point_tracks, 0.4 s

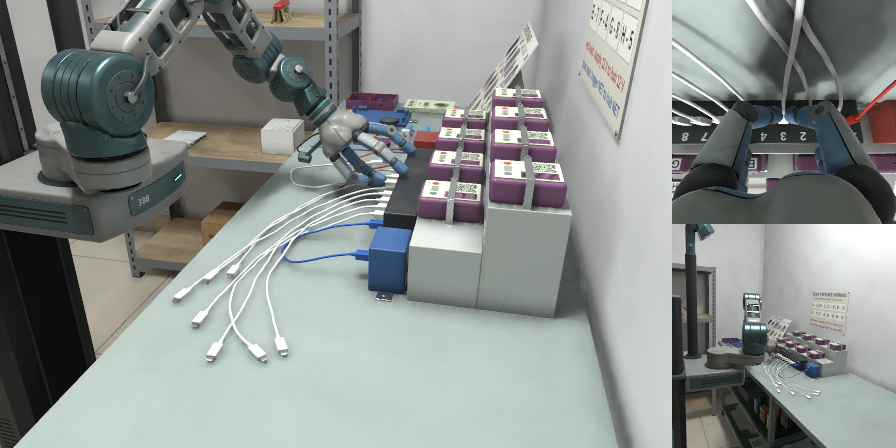R 93 -95 1173, 69 70 15, 65 -70 28, 78, tips 0 -14 157, 14 0 157, 0 83 158, -87 0 158. Base. Camera 1276, -1 -90 -44
0: (340.1, 131.6, 1.155)
1: (366.0, 192.2, 1.159)
2: (396.9, 158.9, 1.187)
3: (0.000, -0.014, 0.157)
4: (0.014, 0.000, 0.157)
5: (0.000, 0.083, 0.158)
6: (-0.087, 0.000, 0.158)
base: (0.000, 0.000, 0.000)

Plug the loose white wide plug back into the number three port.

0: (346.1, 131.0, 1.151)
1: (372.6, 191.4, 1.154)
2: (402.8, 158.6, 1.182)
3: (0.000, -0.013, 0.157)
4: (0.014, 0.000, 0.158)
base: (0.000, 0.000, 0.001)
